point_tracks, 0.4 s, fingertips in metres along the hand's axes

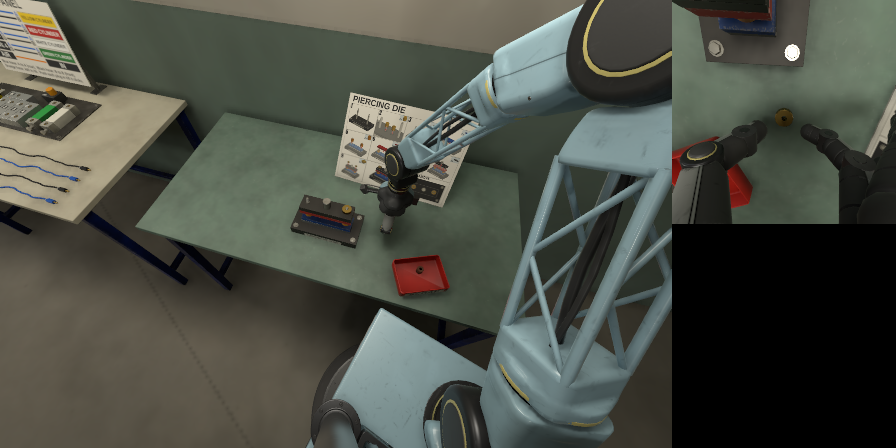R 169 -12 886, 0 51 86, 29 -82 49, 42, tips 0 -34 176, 30 125 157, 0 32 178, -30 124 157. Camera 821, 0 -51 -86
0: (393.4, 197.6, 0.783)
1: (384.6, 227.1, 0.871)
2: (388.3, 211.7, 0.901)
3 thumb: (0.000, -0.034, 0.176)
4 index: (0.030, 0.125, 0.157)
5 middle: (0.000, 0.032, 0.178)
6 ring: (-0.030, 0.124, 0.157)

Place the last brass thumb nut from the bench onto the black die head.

0: (391.8, 203.3, 0.809)
1: (383.4, 231.4, 0.897)
2: (387.0, 216.3, 0.927)
5 middle: (0.000, 0.031, 0.178)
